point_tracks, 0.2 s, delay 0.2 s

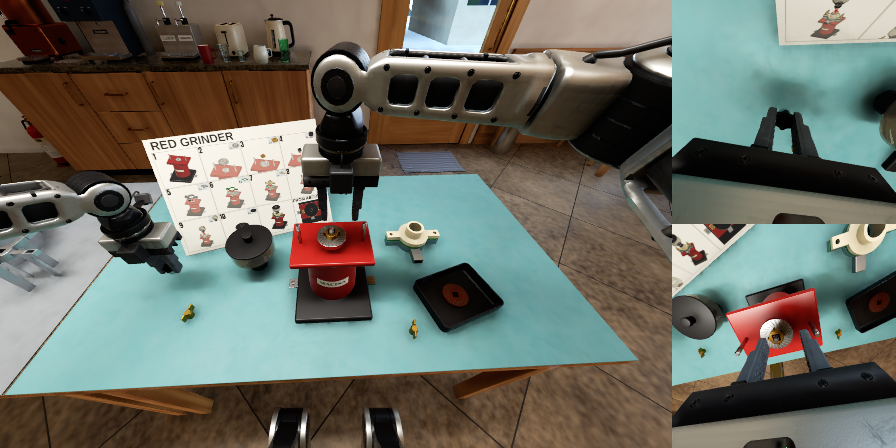R 7 -21 405, 0 69 72, 100 0 1, 44. L -377 97 507, 0 70 72, 100 -5 4, 21. Base. Head 0 46. Camera 505, 0 -70 -72
0: (340.1, 150.0, 0.319)
1: (320.9, 211.6, 0.405)
2: (356.5, 211.6, 0.405)
10: (134.3, 230.4, 0.421)
11: (177.9, 265.5, 0.508)
12: (159.0, 266.6, 0.506)
base: (0.000, 0.000, 0.000)
head: (-0.001, 0.798)

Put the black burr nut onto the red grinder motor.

0: (390.9, 129.8, 0.344)
1: (363.1, 190.0, 0.435)
2: (396.9, 193.6, 0.427)
10: (96.5, 186.5, 0.349)
11: (149.2, 236.4, 0.436)
12: (138.1, 237.5, 0.434)
